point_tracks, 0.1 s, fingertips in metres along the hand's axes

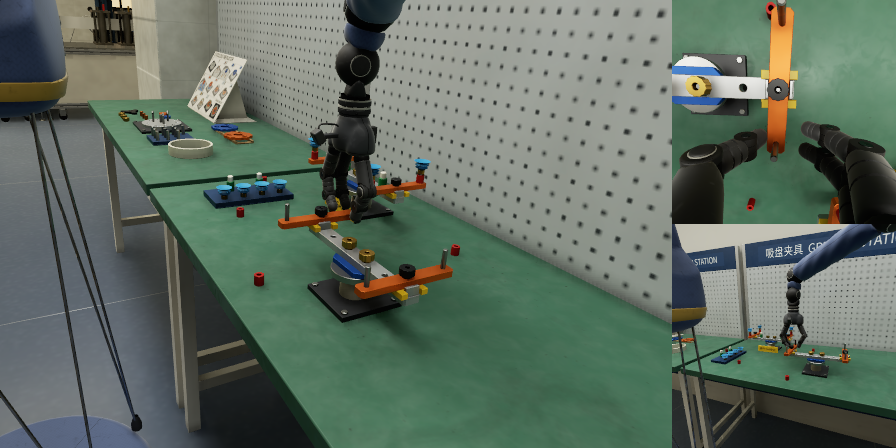R 22 -35 966, -6 92 38, -48 -36 80, 42, tips 0 -33 177, 15 31 178, -15 31 178. Base. Camera 446, 6 -92 -38
0: (350.7, 144.1, 0.921)
1: (354.5, 210.2, 0.942)
2: (338.6, 199.7, 0.991)
3 thumb: (0.000, -0.033, 0.177)
4 index: (0.015, 0.031, 0.178)
5 middle: (-0.015, 0.031, 0.178)
base: (0.000, 0.000, 0.000)

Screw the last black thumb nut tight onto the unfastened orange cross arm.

0: (349.6, 144.2, 0.923)
1: (353.1, 209.9, 0.945)
2: (337.9, 199.8, 0.993)
3 thumb: (0.000, -0.031, 0.176)
